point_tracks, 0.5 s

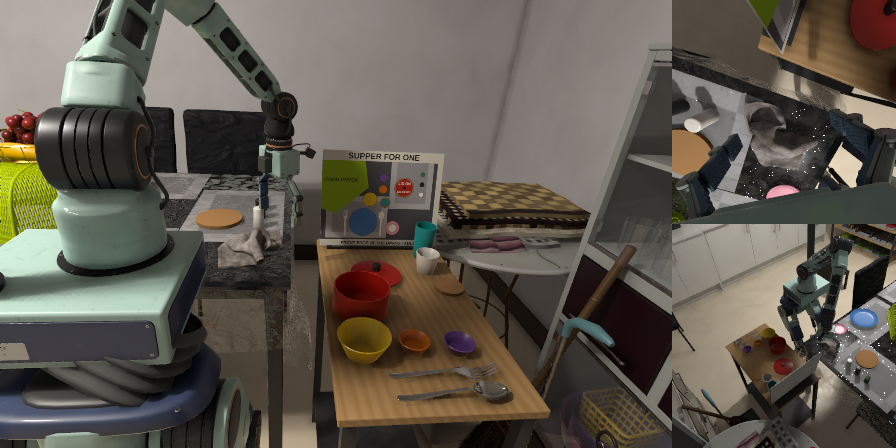R -148 -18 999, -6 91 40, 65 34 -68, 138. Base. Camera 1248, 6 -91 -41
0: (278.2, 171.7, 0.951)
1: (262.3, 206.8, 1.053)
2: (295.9, 226.8, 0.946)
base: (0.000, 0.000, 0.000)

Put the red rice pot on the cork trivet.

0: (309.1, 184.9, 0.869)
1: (288.2, 221.7, 0.970)
2: (328.5, 245.3, 0.863)
